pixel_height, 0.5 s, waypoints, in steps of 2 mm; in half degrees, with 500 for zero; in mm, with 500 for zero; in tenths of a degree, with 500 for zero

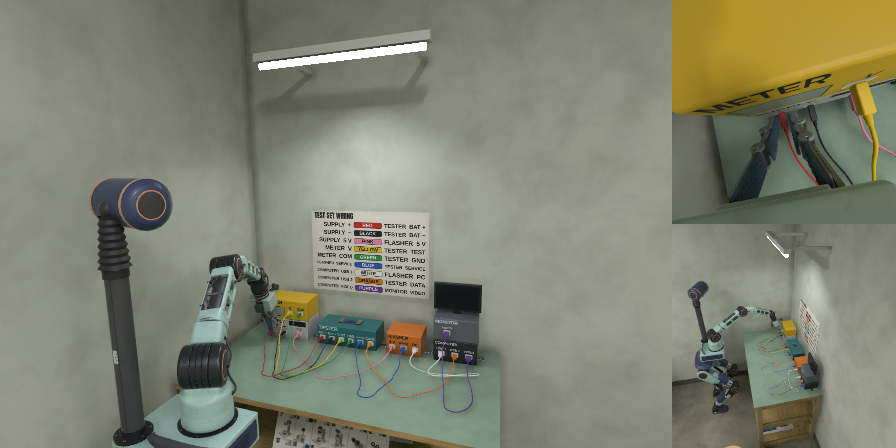R -300 716 1730, 14 93 35, 93 0 -36, 20. Base. Camera 1510, 0 15 99, 100 3 0

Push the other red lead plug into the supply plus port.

R265318433500500500503 B500500500
